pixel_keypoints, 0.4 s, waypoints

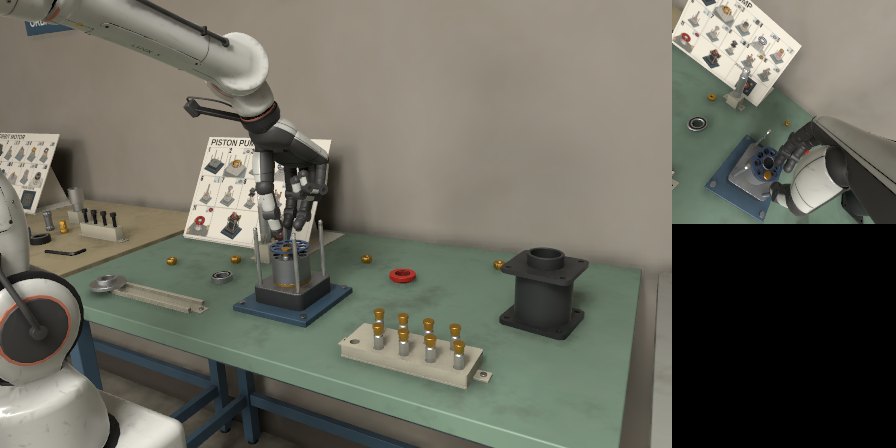R -93 -4 959, 2 98 18, 53 -16 83, 27, tips 21 43 176, 34 91 178, 9 91 178, -14 57 93, -31 57 82. Base. Camera 432, -5 -96 -28

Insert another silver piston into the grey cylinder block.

R471395416464506421483497425i500501500m500500500r500500501l500499503 B500500500
